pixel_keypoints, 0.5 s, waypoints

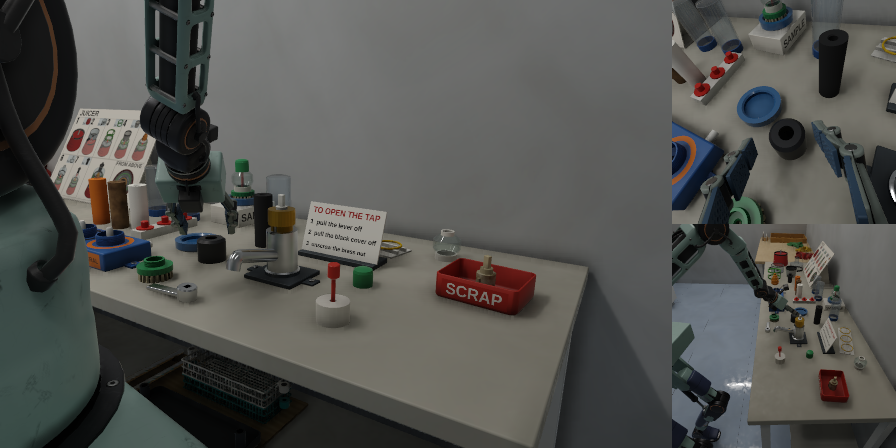R -237 0 877, -9 48 87, 99 -1 11, 74. Camera 299, 1 -97 -25

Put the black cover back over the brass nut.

R365484545350530541400528540
